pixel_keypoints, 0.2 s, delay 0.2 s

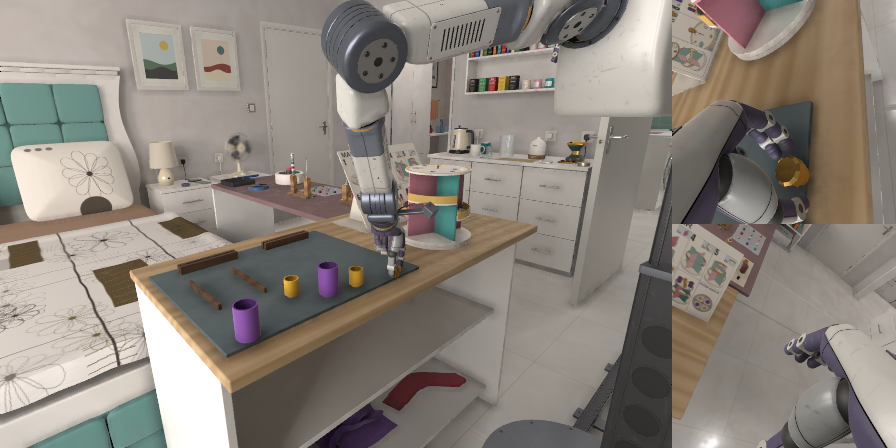R 725 -512 1147, 3 96 29, -51 -24 82, 96, tips 15 -12 123, 21 106 124, 4 106 125, -13 107 122, -28 104 102. L 143 103 920, 2 96 29, -32 28 -90, 43, tips 15 -17 124, 24 -76 126, 6 -76 125, -10 -40 66, -21 -39 59. Base. Camera 403, -3 -96 -29

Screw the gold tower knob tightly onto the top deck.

R742182500 L558491500557565517558558484t500491500i500510500m500511500r500500500l500500499 B500500500
